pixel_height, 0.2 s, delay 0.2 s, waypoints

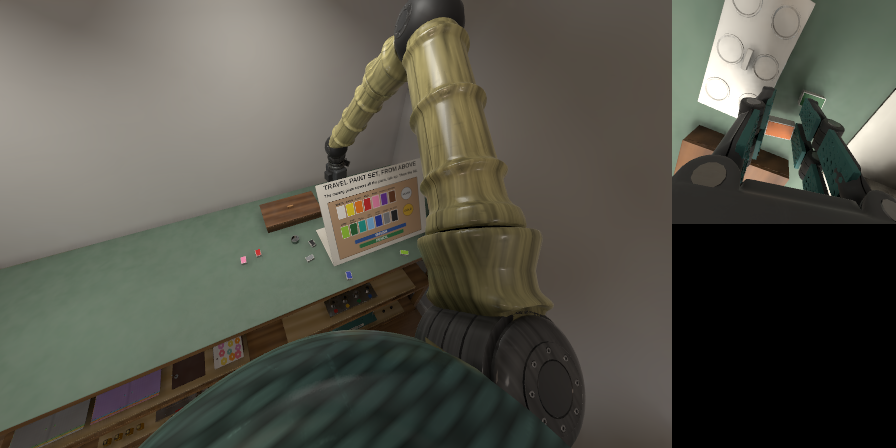R 1 668 792, 0 100 -1, 56 0 -83, 29. Base. Head -33 48. Camera 727, 0 74 67, 100 0 0

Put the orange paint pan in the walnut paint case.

R344186066500499500492 B500500500
